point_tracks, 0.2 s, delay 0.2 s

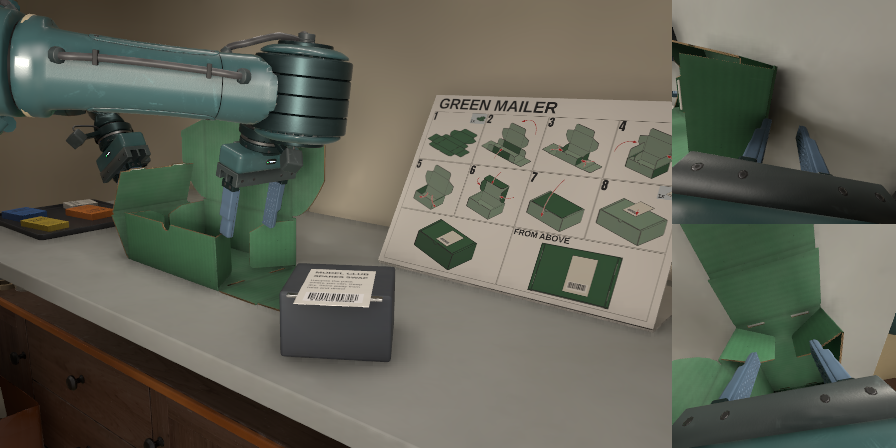R -128 -2 938, -20 89 40, -68 17 -71, 70. L -350 -32 1137, 38 91 -13, -63 37 68, 36. Base. Camera 1159, 0 -97 -23
0: (260.7, 145.4, 0.889)
1: (270.9, 217.0, 0.970)
2: (223.6, 227.1, 0.906)
10: (117.2, 145.0, 1.153)
11: (133.3, 211.0, 1.156)
12: (146.5, 199.0, 1.118)
base: (0.000, 0.000, 0.000)

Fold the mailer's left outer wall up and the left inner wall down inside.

0: (260.7, 152.2, 0.892)
1: (270.9, 223.5, 0.971)
2: (223.7, 233.7, 0.907)
10: (126.7, 130.4, 1.123)
11: (137.8, 201.7, 1.139)
12: (159.5, 183.7, 1.079)
base: (0.000, 0.000, -0.001)
